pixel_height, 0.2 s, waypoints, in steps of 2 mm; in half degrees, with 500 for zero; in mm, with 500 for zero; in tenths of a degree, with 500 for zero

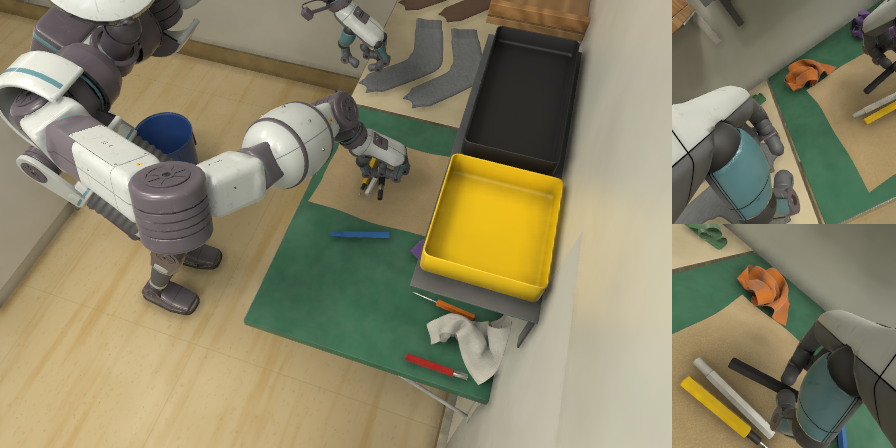R 102 1064 857, 0 100 1, 99 0 -15, 0, tips 24 42 133, 27 70 135, 9 55 81. L 60 962 1137, 0 100 0, -94 1 33, 11, tips 24 -36 133, 26 -80 135, 9 -54 93. Base. Camera 1918, -1 83 56, 100 1 0

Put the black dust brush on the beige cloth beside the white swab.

R384170426499517500500t500503499i501497498m500500500 L363067478500500500501t500500500i500500501m500500500 B500500500
